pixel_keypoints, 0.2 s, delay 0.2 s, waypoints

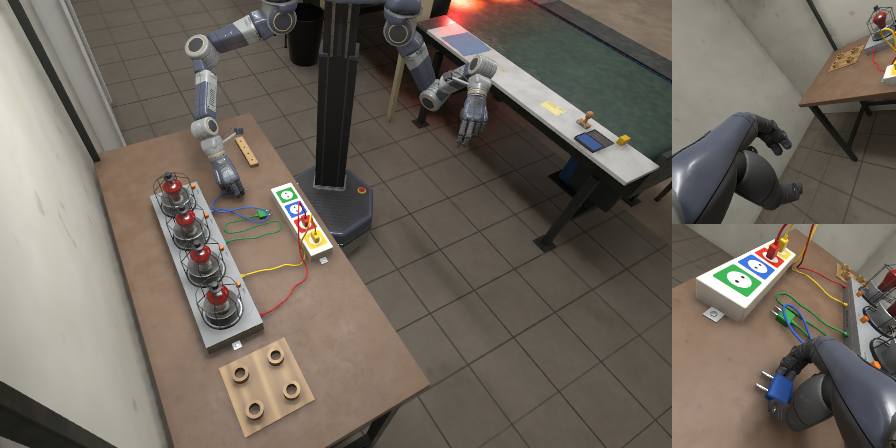R -354 -125 1482, 6 57 82, 48 70 -52, 29, tips 15 25 124, 23 69 125, 6 69 125, -10 42 56, -22 41 51. L 401 -268 1323, -13 84 52, 19 -50 85, 42, tips 15 -18 125, 24 -75 125, 6 -75 125, -10 -40 66, -21 -39 60. Base. Camera 1117, 6 -62 -78

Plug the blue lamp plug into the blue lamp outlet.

R391396470399427469403437474t503528490i499487496m500486495r500499501l501499501 L635319499622370500624379500t499501500i500500500m500500500r500500500l499499499 B500500500
